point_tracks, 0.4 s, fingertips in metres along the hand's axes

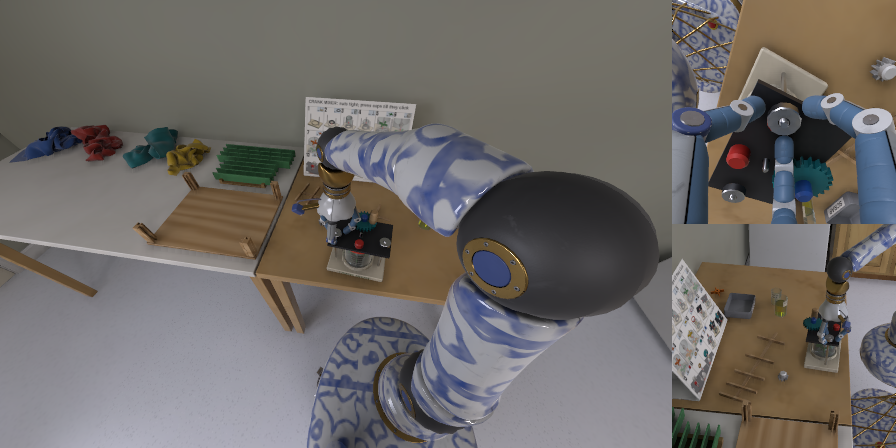R 1 21 603, 0 63 77, 25 -75 61, 37, tips 0 -27 146, 23 13 146, -23 14 146. Base. Camera 624, 0 -63 -77
0: (335.6, 199.0, 0.510)
1: (332.6, 239.4, 0.586)
2: (338.0, 222.9, 0.621)
3 thumb: (0.000, -0.027, 0.146)
4 index: (0.023, 0.013, 0.146)
5 middle: (-0.023, 0.014, 0.146)
base: (0.000, 0.000, 0.000)

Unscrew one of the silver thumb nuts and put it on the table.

0: (335.5, 199.1, 0.511)
1: (325.6, 234.5, 0.596)
2: (344.9, 227.6, 0.611)
3 thumb: (0.000, -0.026, 0.146)
